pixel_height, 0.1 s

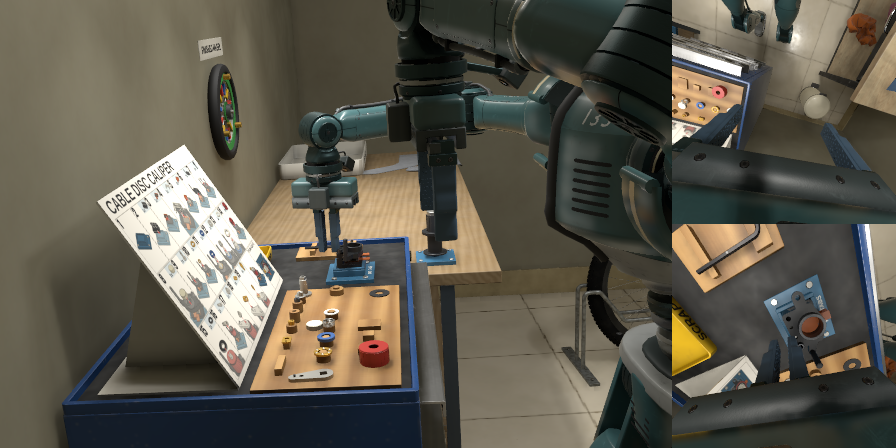R -45 403 1359, -1 100 0, 96 0 -28, 12. L 87 203 771, 0 100 0, 1 0 -100, 110. Base. Camera 466, -2 26 97, 100 8 0

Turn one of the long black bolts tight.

R326244062500500499501 L436211263 B500500500
